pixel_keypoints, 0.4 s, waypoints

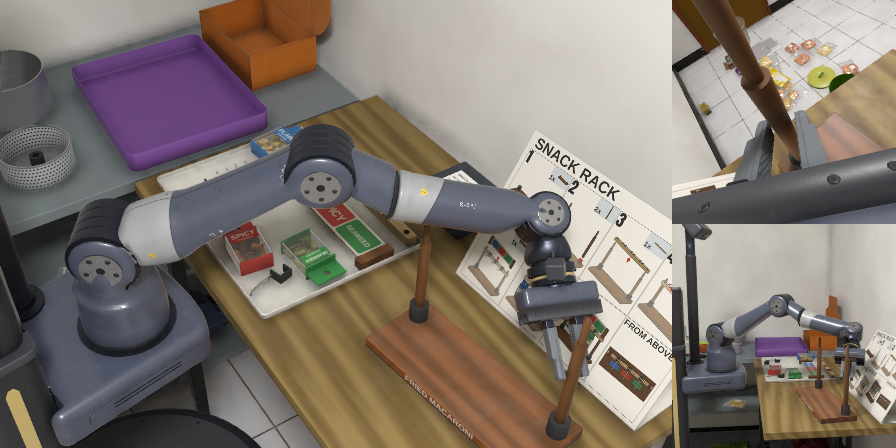R 334 208 1210, 13 97 -22, -99 11 -13, 24. Base. Camera 1121, 0 -75 -67

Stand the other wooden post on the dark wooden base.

R727539456 B500500500
